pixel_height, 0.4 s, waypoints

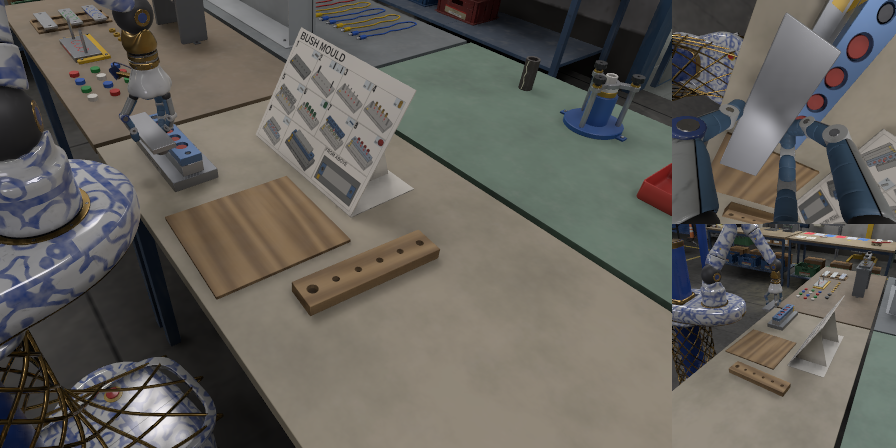R -375 580 1003, 1 100 1, 81 -2 59, 32, tips 0 -54 146, 8 7 143, -2 7 145. Base. Camera 707, 2 64 76, 100 -3 0

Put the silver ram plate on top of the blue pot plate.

R141120124500501502503t500543487i468479467m532473460 B500500500
